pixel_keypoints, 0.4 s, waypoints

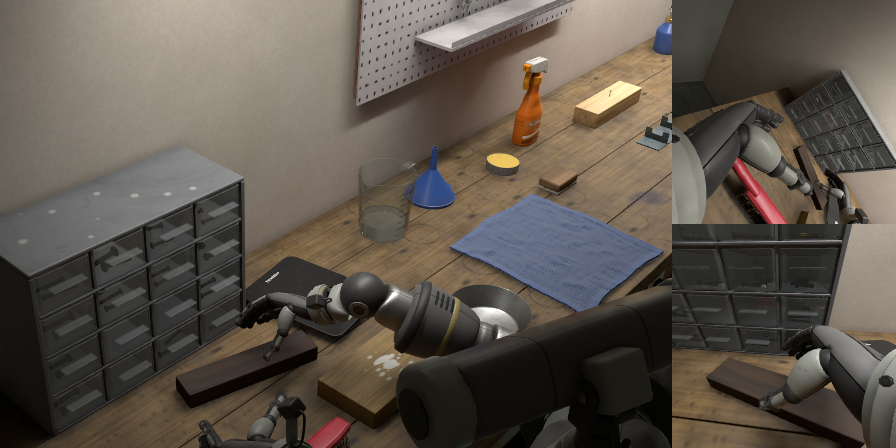R -132 185 1472, -64 76 11, -56 -57 60, 70, tips 13 -2 105, 18 80 105, 3 80 105, -10 82 102, -24 81 89. L -113 232 1092, -6 -37 93, 92 -38 -9, 81, tips 13 10 103, 18 -89 104, 3 -89 105, -11 -90 102, -24 -88 86. Camera 1014, 5 -85 -53

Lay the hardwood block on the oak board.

R458621515426730515398674516t500500500i500500500m500499500r500500500l500501500 L403867500
